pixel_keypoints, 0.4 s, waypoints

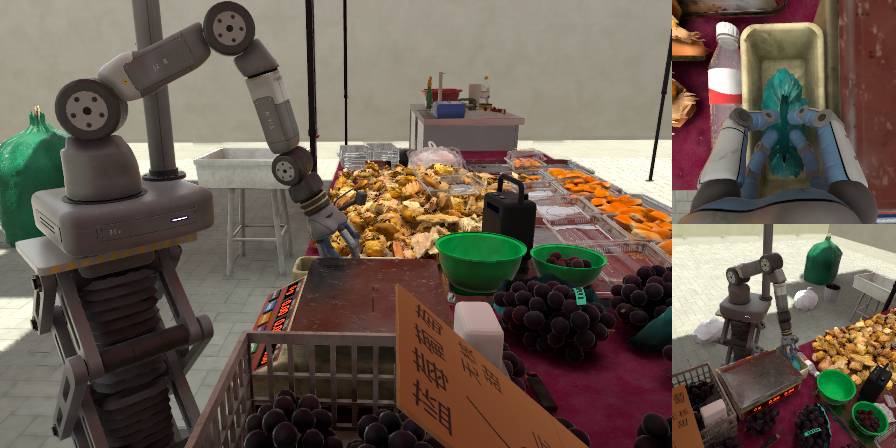R 28 77 1090, 50 84 21, -68 53 -51, 20, tips 0 -16 122, 14 0 122, 0 18 121, -19 0 122. Camera 478, -2 -96 -29

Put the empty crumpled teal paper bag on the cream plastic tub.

R483474497523535503502561492t500487501i514500502m500511502r490500502
